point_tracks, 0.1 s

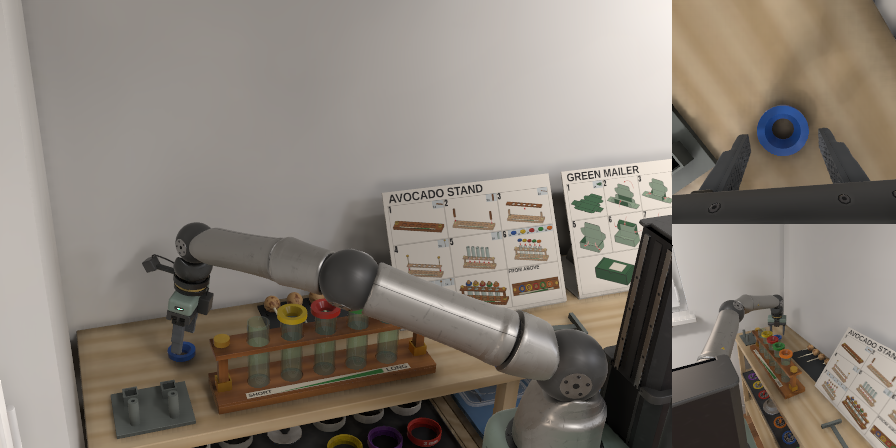R -307 227 1609, -20 86 47, 19 -44 88, 65. Base. Camera 985, 3 -89 -45
0: (189.2, 286.7, 1.552)
1: (174.8, 347.9, 1.571)
2: (189.9, 324.1, 1.646)
base: (0.000, 0.000, 0.000)

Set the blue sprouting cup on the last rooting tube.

0: (189.0, 287.8, 1.553)
1: (174.6, 348.9, 1.572)
2: (189.6, 325.1, 1.647)
